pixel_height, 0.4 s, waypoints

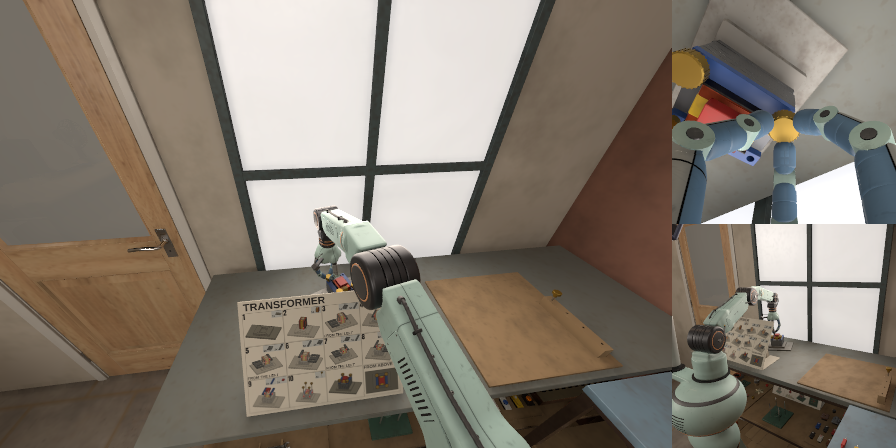R -28 620 618, 1 100 -1, -58 1 82, 18, tips 0 -17 146, 15 8 146, -14 9 146. Base. Camera 734, 0 53 85, 100 0 0

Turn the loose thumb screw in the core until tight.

R328274112500602499485t500504498i493499497m505494497 B500500500
